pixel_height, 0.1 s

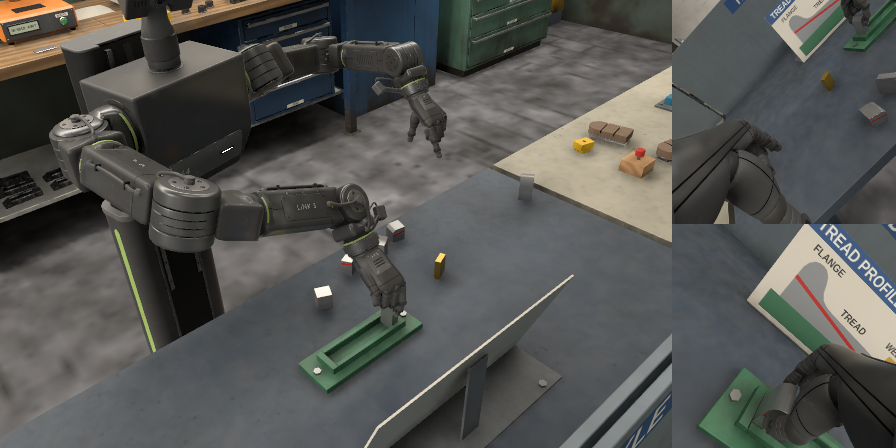R 59 748 801, 3 100 1, 62 -1 -78, 15, tips 12 20 105, 12 57 105, 5 38 53, -9 36 47, -18 35 43. L 172 656 1231, 0 100 0, -57 0 82, 60, tips 13 11 103, 13 -88 104, 5 -37 67, -9 -33 60, -18 -32 54. Base. Camera 806, -3 57 82, 100 5 0

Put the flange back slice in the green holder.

R388305058500500500486t501515496i502485496m500500500r500500500l500500500 L424145150500500500499t500499501i500501500m500500496r500500497l500499497 B500500500
